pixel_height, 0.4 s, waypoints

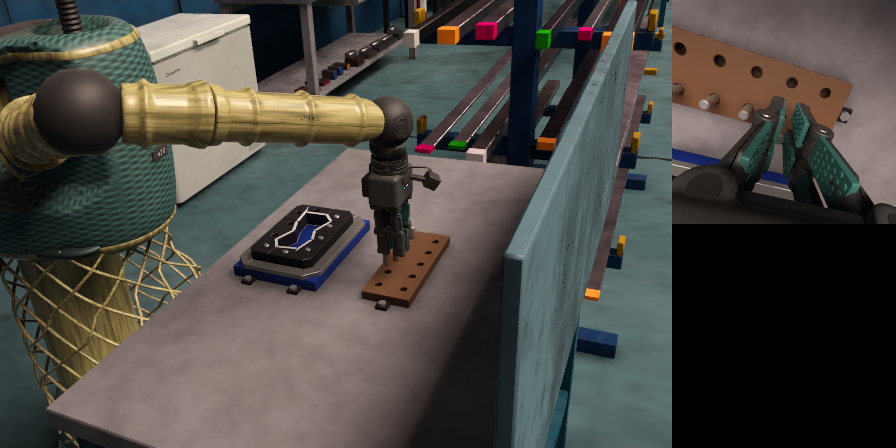R 58 606 1061, 1 100 0, -43 0 -90, 10. Base. Camera 687, -4 47 88, 100 8 0

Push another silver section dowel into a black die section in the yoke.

R355219116500500500490 B500500500
